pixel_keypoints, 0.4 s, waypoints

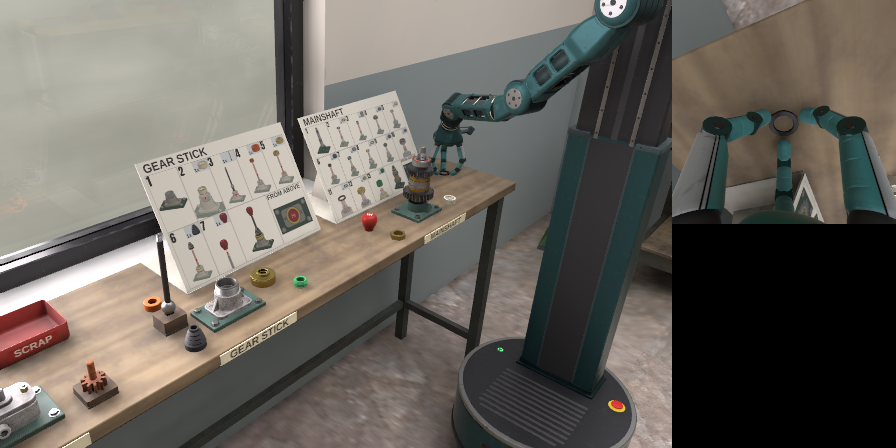R 357 -180 1930, -2 89 46, -3 46 -89, 41, tips 0 -27 153, 26 15 153, -26 15 152. Base. Camera 739, 2 -89 -46

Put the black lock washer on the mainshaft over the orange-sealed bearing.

R611366501605414497608421504t500510500i492496500m506497500 B500500500
